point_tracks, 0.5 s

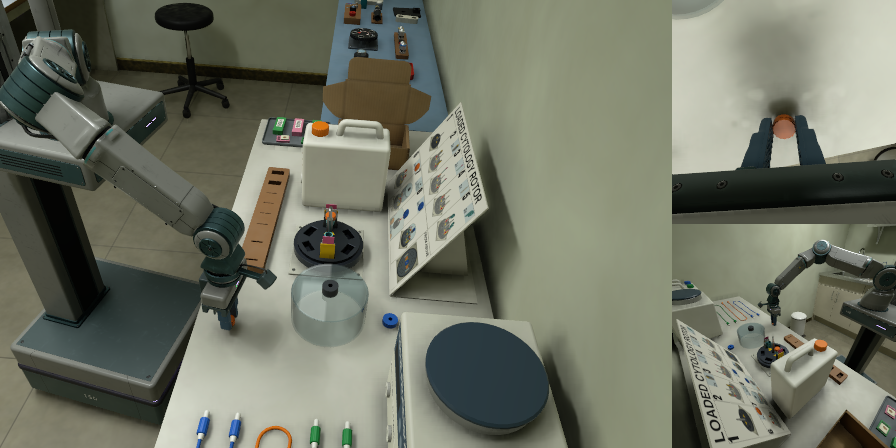R -211 185 1038, -6 76 65, -23 62 -75, 23. Base. Camera 857, 6 -76 -65
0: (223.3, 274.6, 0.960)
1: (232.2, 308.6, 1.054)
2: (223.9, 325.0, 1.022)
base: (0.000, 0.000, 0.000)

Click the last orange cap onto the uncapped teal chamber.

0: (258.4, 216.6, 0.998)
1: (258.5, 258.2, 1.083)
2: (261.8, 264.7, 1.069)
